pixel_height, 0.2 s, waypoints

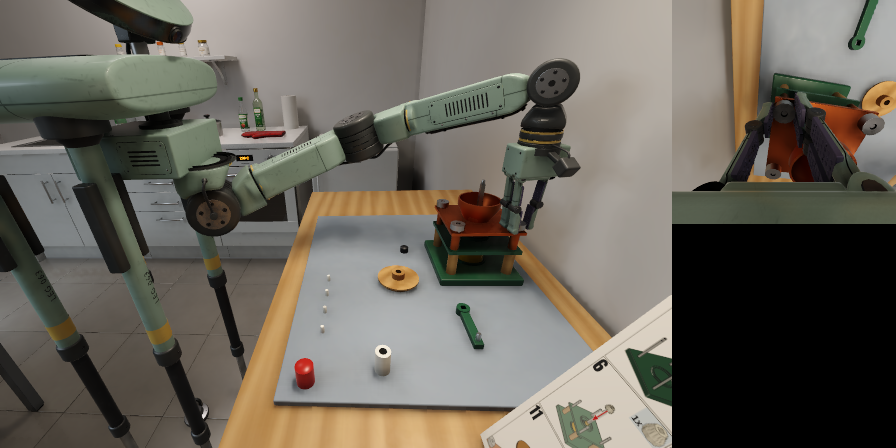R 348 276 537, 0 100 -1, -99 0 -10, 26. Base. Camera 429, -2 45 89, 100 4 0

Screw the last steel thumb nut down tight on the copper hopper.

R518220153501564500491 B500500500
